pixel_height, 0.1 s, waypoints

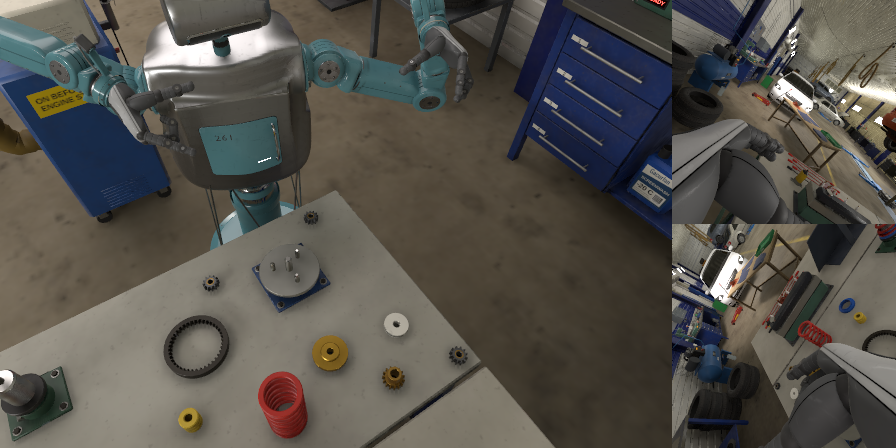R -262 529 630, 99 7 11, 5 56 -83, 72, tips 15 -12 123, 16 106 124, 6 43 74. L 186 538 755, -52 20 -83, -85 -7 52, 96, tips 15 12 123, 21 -106 124, 4 -106 125. Base. Camera 1011, 0 80 60, 100 0 0

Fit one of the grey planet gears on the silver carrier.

R183119490526506482499t500500500i500500500m500500500 L431080473500500500500 B500500500
